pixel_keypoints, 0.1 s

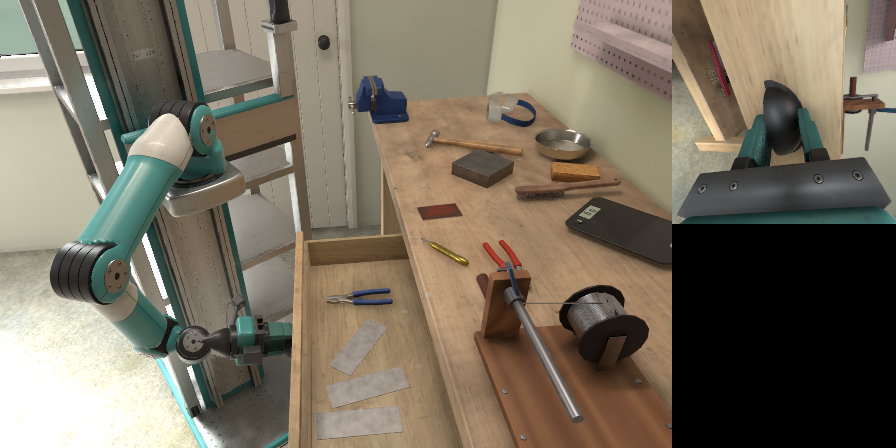R -106 243 1008, 96 -1 28, 15 -83 -54, 33. Camera 804, -6 -83 -56

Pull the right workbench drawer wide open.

R374675498431677489433667507
